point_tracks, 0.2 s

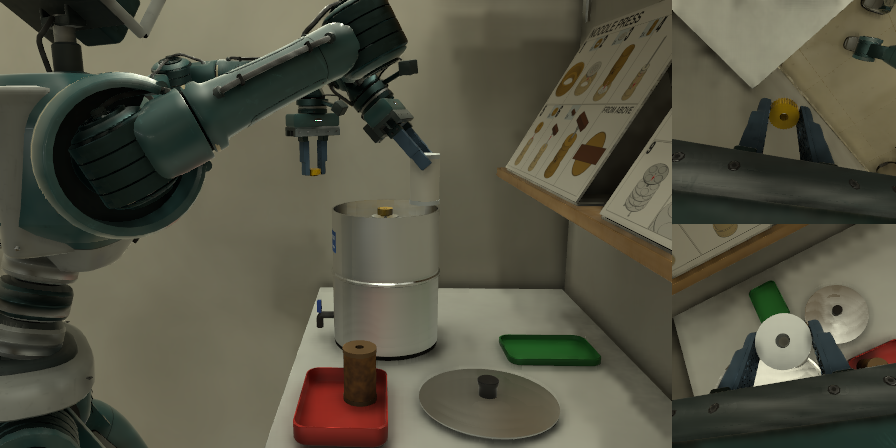R 153 -109 969, 64 76 -7, -33 19 -92, 51. L -49 -120 1251, 1 98 20, -85 12 -51, 29. Base. Camera 448, -2 -98 -20
0: (379.3, 106.1, 0.977)
1: (428.6, 157.0, 1.002)
2: (421.0, 160.8, 0.936)
10: (311.5, 112.8, 1.226)
11: (303.0, 169.1, 1.238)
12: (322.2, 167.6, 1.263)
base: (0.000, 0.000, 0.000)

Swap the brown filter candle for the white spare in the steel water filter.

0: (356.7, 111.1, 1.009)
1: (404.7, 161.2, 1.017)
2: (393.0, 164.4, 0.966)
10: (311.4, 112.6, 1.226)
11: (305.3, 168.7, 1.241)
12: (319.8, 167.6, 1.260)
